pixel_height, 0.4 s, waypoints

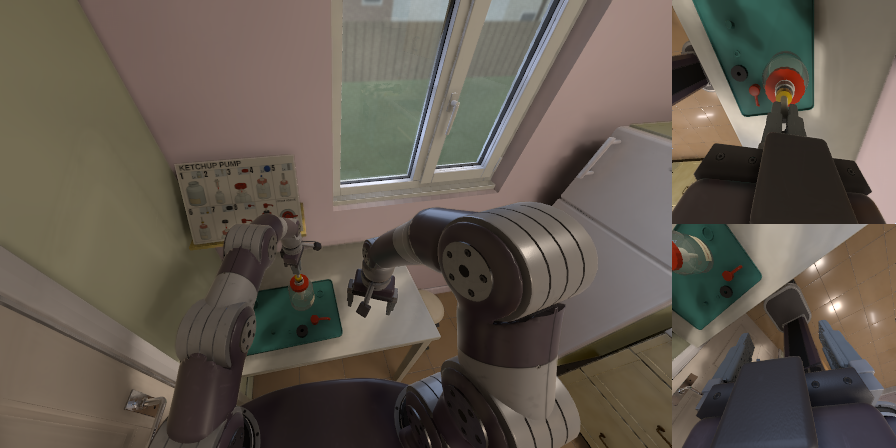R 92 583 304, -1 100 0, 97 1 -23, 94. L -154 731 526, 0 100 -1, 14 1 99, 10. Base. Camera 979, 0 68 73, 100 0 0

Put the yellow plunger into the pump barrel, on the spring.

R368303396 L296269245500500500490 B500500500
